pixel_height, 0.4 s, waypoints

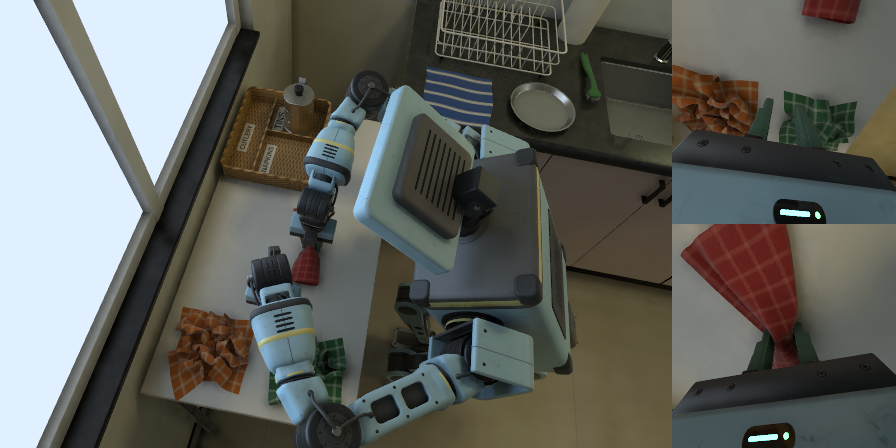R 22 1169 603, 0 100 0, 98 0 -20, 28. L -60 1079 384, 0 100 1, 98 0 -20, 30. Base. Camera 1183, 6 87 50, 100 -7 0

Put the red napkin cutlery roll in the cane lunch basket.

R311244015500500500494 B500500500
